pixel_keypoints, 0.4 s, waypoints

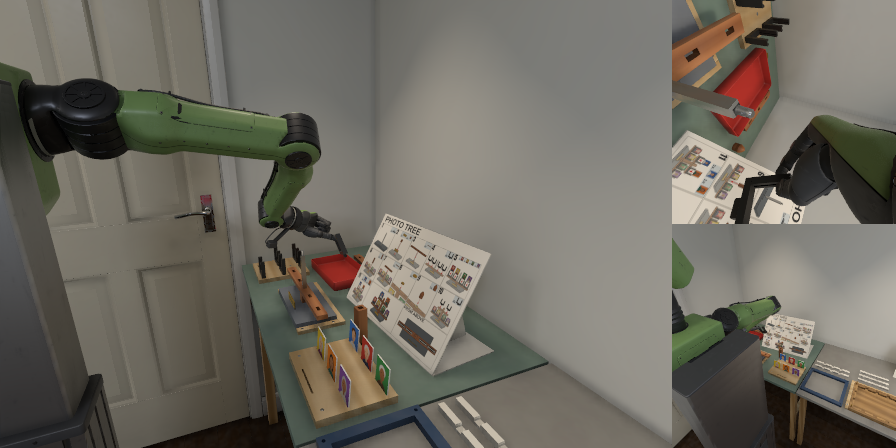R -5 43 1074, 90 42 10, -2 -19 98, 0, tips 11 39 124, 18 55 125, 7 43 66, -10 37 58. Base. Camera 558, -3 -96 -28

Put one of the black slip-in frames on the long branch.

R425458509456497542454491546t506519493i502481491m500500500r500500500 B500500500
